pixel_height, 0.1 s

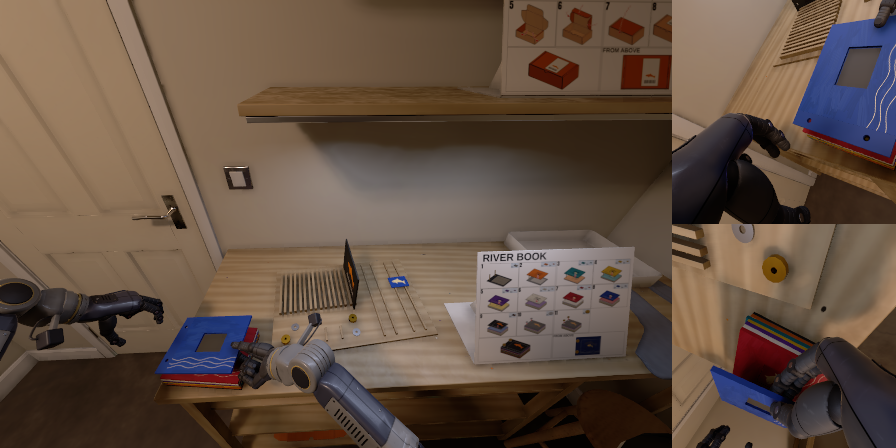R -237 573 300, -94 -4 33, -3 100 4, 1, tips 14 38 124, 23 53 125, 6 55 126, -10 43 56, -22 42 51. L -484 549 333, 0 100 0, -62 0 -78, 63, tips 15 -8 124, 23 -86 125, 6 -86 125, -10 -40 66, -21 -39 59. Base. Camera 666, 0 57 82, 100 0 0

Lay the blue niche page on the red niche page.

R237348085500500500499t504527487i497487494m499490495r500500500l501499501 L139328117500500500499t500500500i500500500m500500500r500500500l500500500 B500500500
